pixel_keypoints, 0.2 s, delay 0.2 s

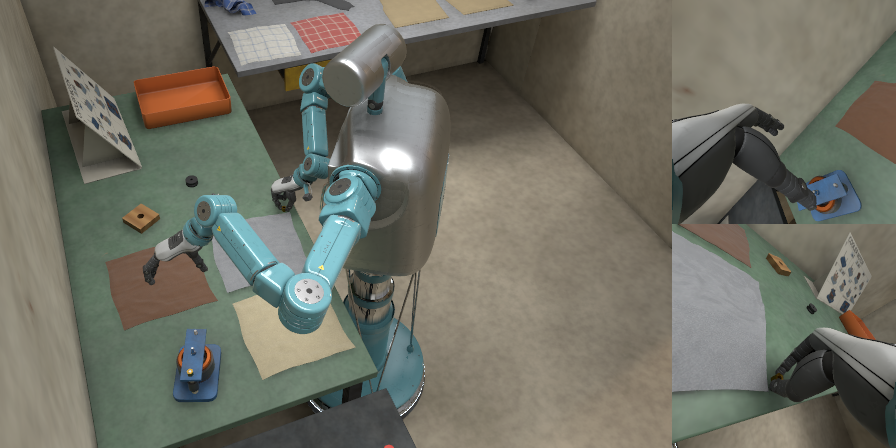R -167 -54 2084, -4 68 73, -95 -25 19, 1, tips 15 35 124, 16 58 126, 6 44 68. L -363 110 1491, -4 68 73, 97 -16 19, 96, tips 15 12 123, 21 -106 124, 4 -106 125. Base. Camera 1512, 3 -68 -73

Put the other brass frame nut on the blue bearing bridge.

R446424492448465493445465492t502514495i503485495m500500496 B500500500
